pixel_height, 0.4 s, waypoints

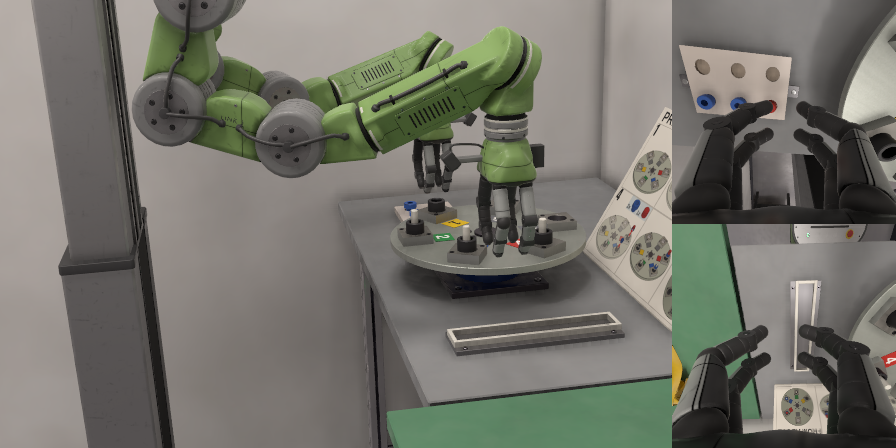R 214 463 1283, 0 100 0, -13 0 99, 34, tips 19 -25 146, 18 25 146, -18 24 147, -18 -25 147. L 163 535 1840, -1 100 -1, 20 0 -98, 25, tips 18 21 147, 18 -20 147, -18 -20 147, -18 20 147. Base. Camera 645, -2 31 95, 100 6 0

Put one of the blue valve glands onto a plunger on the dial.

R505239183500500500500t500500500i500501500m500501500r500500500 L416195062501500500499t500501500i500500500m500500500r500500500 B500500500
